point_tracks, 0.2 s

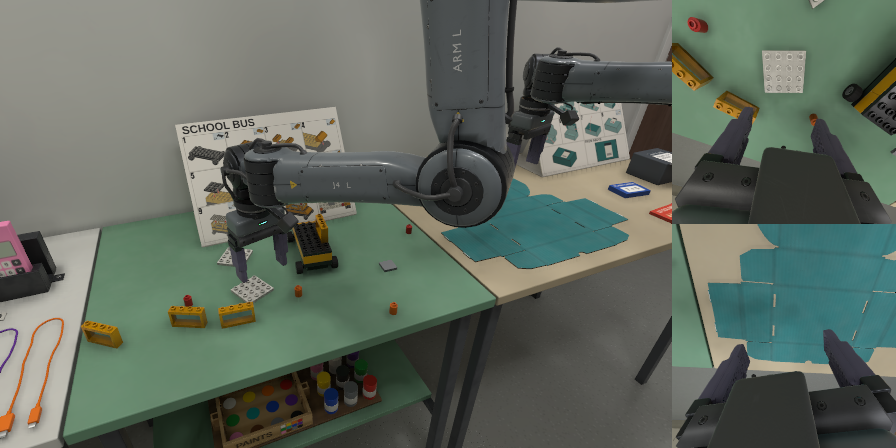R 445 -147 955, 0 86 51, 80 -31 51, 94. L -143 80 766, 0 86 52, 79 -32 52, 75. Base. Camera 1332, 0 -86 -51
0: (532.9, 111.9, 0.893)
1: (506.4, 167.5, 0.926)
2: (533.1, 156.6, 0.984)
10: (254.3, 210.1, 0.704)
11: (282.1, 255.5, 0.791)
12: (238.5, 273.9, 0.741)
base: (0.000, 0.000, 0.000)

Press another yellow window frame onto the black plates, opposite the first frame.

0: (532.8, 112.0, 0.893)
1: (506.4, 167.6, 0.926)
2: (533.1, 156.7, 0.984)
10: (235.8, 227.9, 0.679)
11: (269.0, 276.9, 0.756)
12: (218.1, 288.9, 0.726)
